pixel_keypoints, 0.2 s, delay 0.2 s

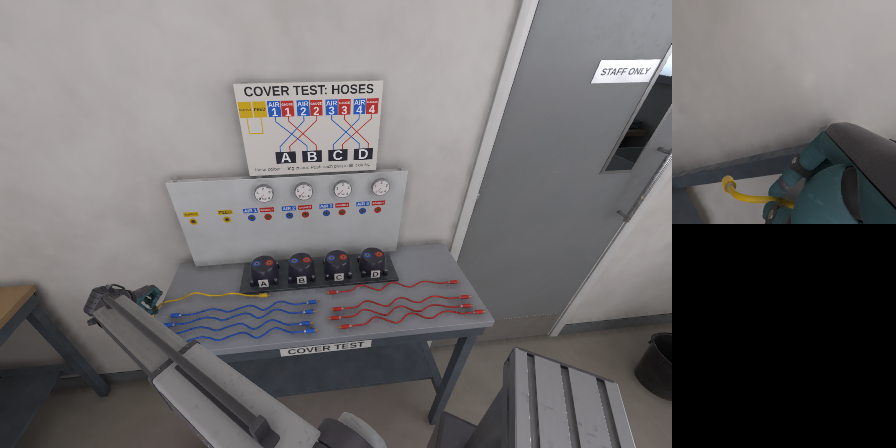R -633 301 1055, 37 67 64, -33 -55 77, 0, tips 18 40 122, 21 56 121, 6 36 86, -8 31 78, -18 32 70. Base. Head -64 35. Camera 1696, 0 -82 -58

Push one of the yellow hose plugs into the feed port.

R293586485318621484318614484t500509496i499492497m500500500r500500500l501500500 B500500500
